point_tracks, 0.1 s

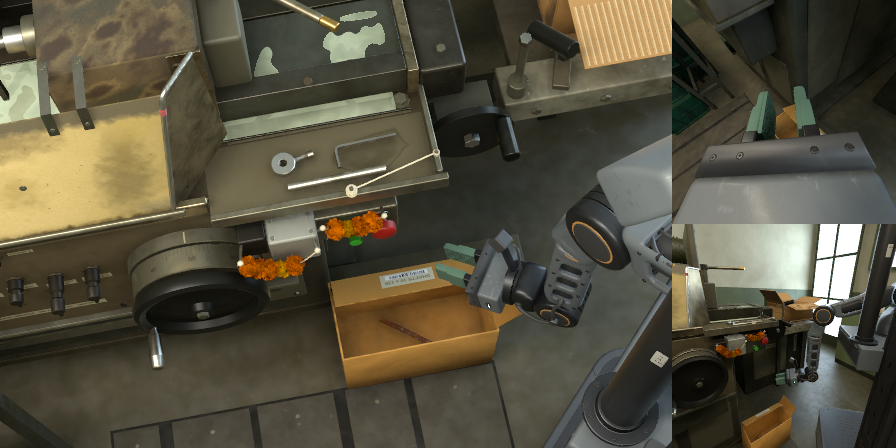R 178 60 1764, -88 -27 40, 41 -85 33, 26. Camera 2188, -6 -39 -92
0: (519.6, 283.5, 1.716)
1: (442.3, 273.9, 1.756)
2: (453.4, 248.9, 1.772)

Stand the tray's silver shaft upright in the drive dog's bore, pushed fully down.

0: (518.8, 281.1, 1.667)
1: (439.2, 282.7, 1.709)
2: (447.1, 256.0, 1.726)
